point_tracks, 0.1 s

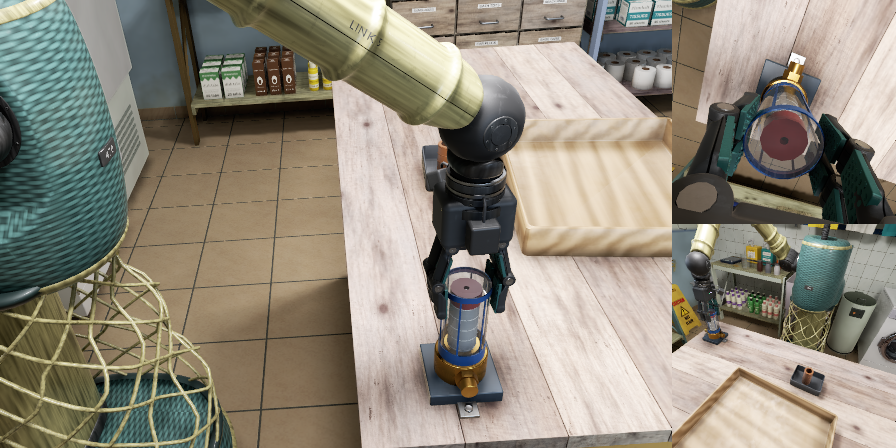R 159 84 748, 6 83 56, 99 -10 5, 57. Camera 1511, -5 -82 -57
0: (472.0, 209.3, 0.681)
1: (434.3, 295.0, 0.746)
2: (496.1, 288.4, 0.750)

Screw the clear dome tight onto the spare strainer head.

0: (472.5, 211.1, 0.680)
1: (439.1, 293.8, 0.750)
2: (491.8, 291.8, 0.747)
